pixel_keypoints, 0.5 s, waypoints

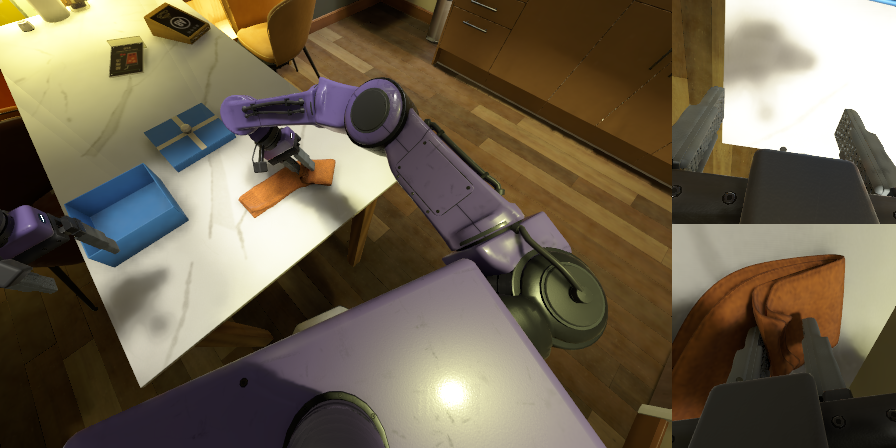R -88 -161 682, 56 39 73, 83 -24 -51, 31. L -448 70 416, 0 45 89, 74 -60 30, 94. Base. Head -23 63. Camera 1315, 0 -45 -89

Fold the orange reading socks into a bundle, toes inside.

R418354369434414410465394403 L155517499277527499209591502 B500500499
